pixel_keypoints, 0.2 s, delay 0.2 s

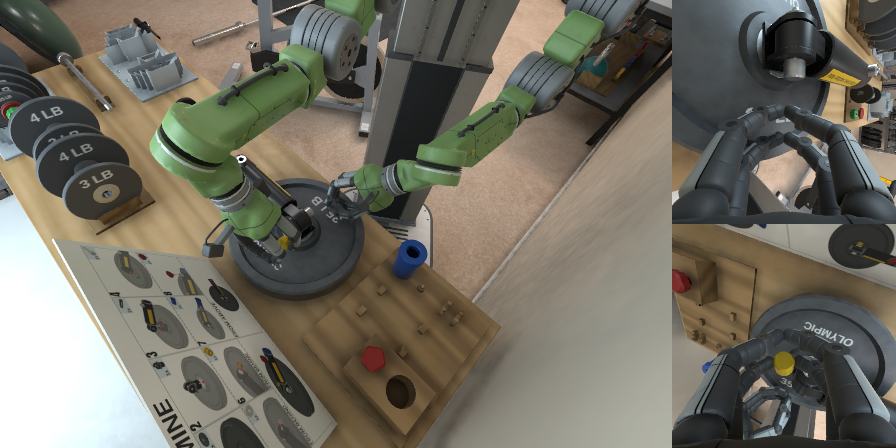R -106 48 585, 26 58 77, -86 -23 46, 0, tips 18 -7 146, 18 7 146, -18 19 147, -18 -20 146. L -3 -52 724, -72 20 67, -49 -82 -28, 0, tips 18 6 146, 18 -7 146, -18 -6 146, -18 6 146. Base. Camera 653, 7 -53 -84

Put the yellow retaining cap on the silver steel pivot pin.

R388491534434532542428526543t500502499i500497498m500496499r500504499 L528444497485461497489472497t500497499i500503498m500503498r500497499 B500500500
